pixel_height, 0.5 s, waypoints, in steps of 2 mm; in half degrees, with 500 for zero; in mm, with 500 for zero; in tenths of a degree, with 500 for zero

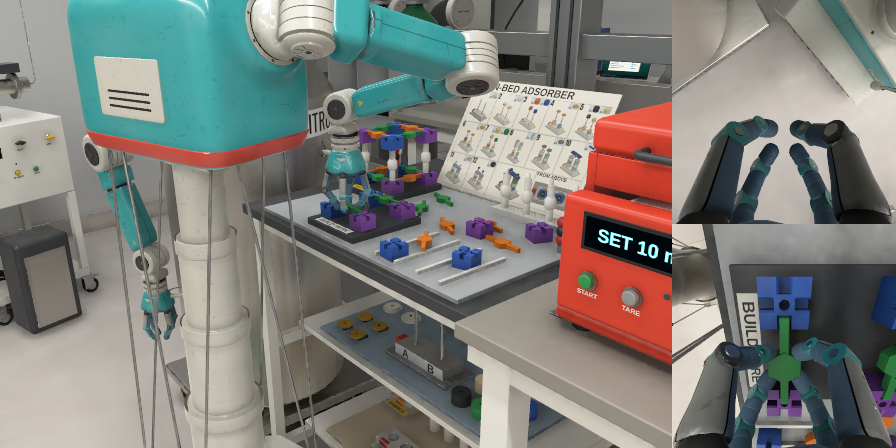R 6 438 1338, -1 100 0, 99 1 -17, 25, tips 0 -18 122, 19 0 122, 0 19 122, -19 0 122. L -489 829 1508, 0 100 0, 76 0 -64, 20, tips 0 17 123, 17 0 123, 0 -17 123, -17 0 123. Base. Camera 1361, -1 34 94, 100 4 0

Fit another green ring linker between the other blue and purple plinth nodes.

R346209457500500500485t500518490i474500485m500474485r526500485 L161332266500500500499t500500500i500500500m500500500r500500500 B500500500
